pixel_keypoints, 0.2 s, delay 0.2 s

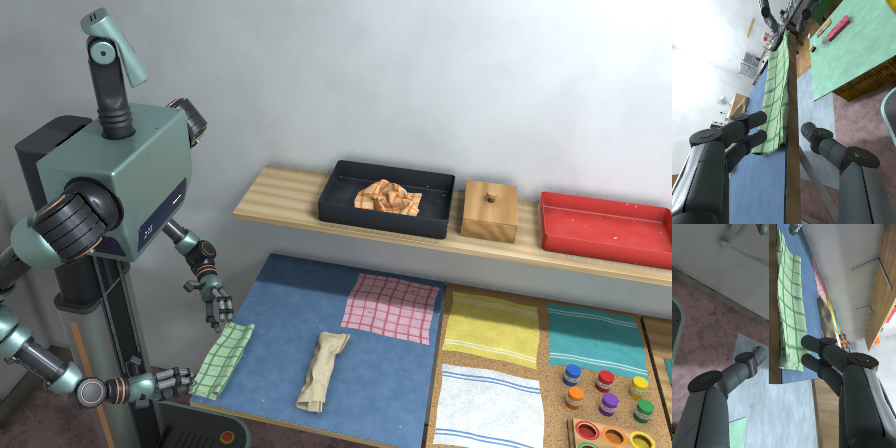R -375 399 1487, 79 7 61, 51 -63 -58, 37, tips 0 -28 146, 12 26 147, -12 27 147. L -321 274 1673, 36 77 -53, -51 64 58, 37, tips 0 28 146, 12 -27 147, -12 -26 147. Base. Camera 1975, 2 -82 -56

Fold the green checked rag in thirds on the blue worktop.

R309728514350739509360726513t500500500i500500500m500500500 L373600488380661491389648494t500499500i500501500m500500500 B500500500
